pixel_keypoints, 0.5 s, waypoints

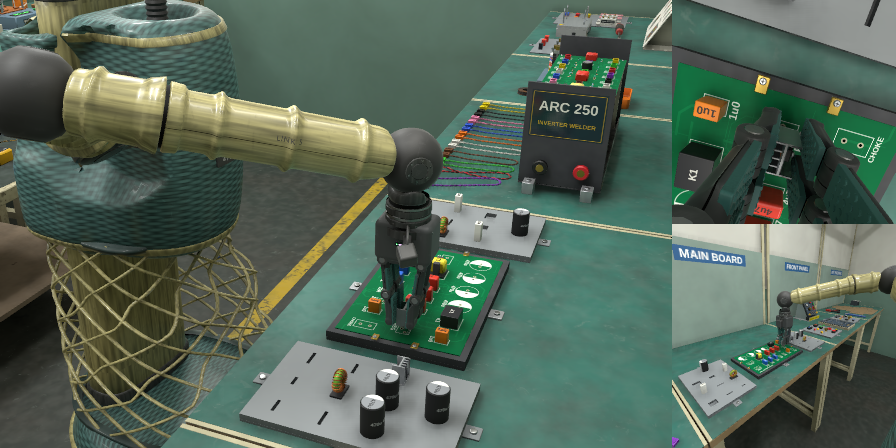R 100 123 1128, 0 90 43, -92 -16 35, 17. Base. Camera 639, 0 -90 -43

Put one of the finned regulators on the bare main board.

R570520503573630505560626500 B500500500
